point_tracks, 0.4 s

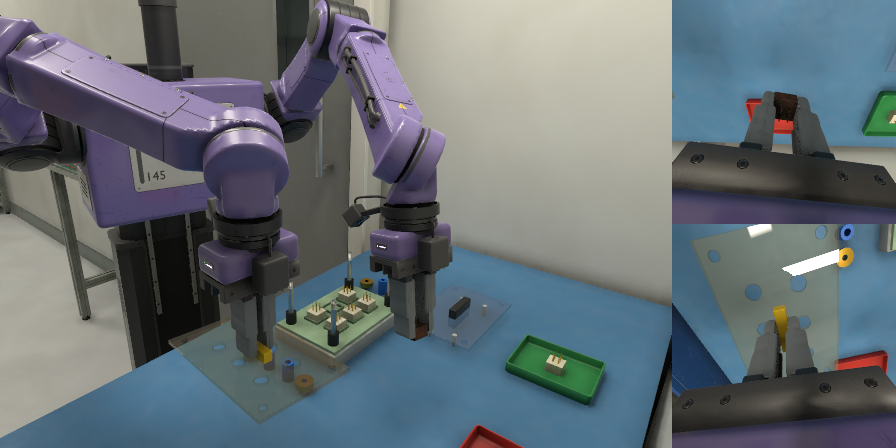R -92 130 519, -2 94 35, 72 -23 66, 11. L 98 124 578, 6 98 19, 80 -16 58, 23. Base. Camera 457, 1 -94 -35
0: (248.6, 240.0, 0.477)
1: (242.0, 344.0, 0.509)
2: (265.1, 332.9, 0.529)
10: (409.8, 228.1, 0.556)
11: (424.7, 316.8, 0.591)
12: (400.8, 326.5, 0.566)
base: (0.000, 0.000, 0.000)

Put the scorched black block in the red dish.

0: (248.7, 239.5, 0.477)
1: (246.3, 341.5, 0.512)
2: (261.1, 334.4, 0.525)
10: (461.4, 272.9, 0.515)
11: (484.3, 377.1, 0.517)
12: (471.2, 382.1, 0.508)
